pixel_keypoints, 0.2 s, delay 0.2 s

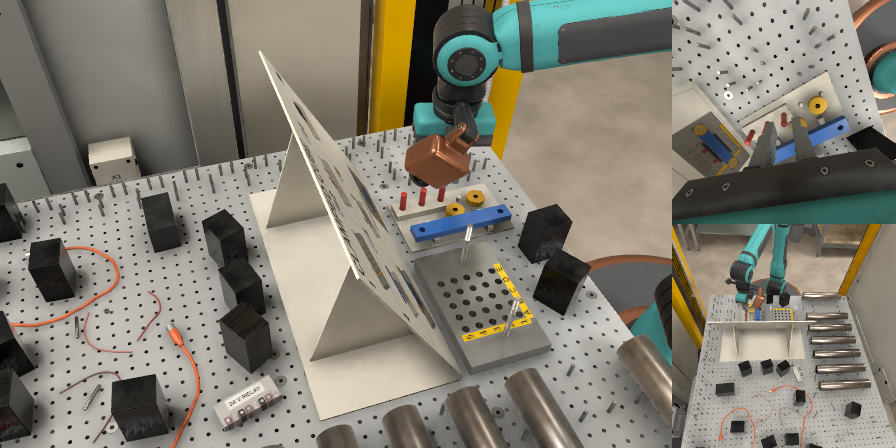R 170 -78 979, 0 69 72, 100 -1 1, 22. Base. Camera 726, 0 -69 -72

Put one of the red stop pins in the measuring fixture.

R617341508
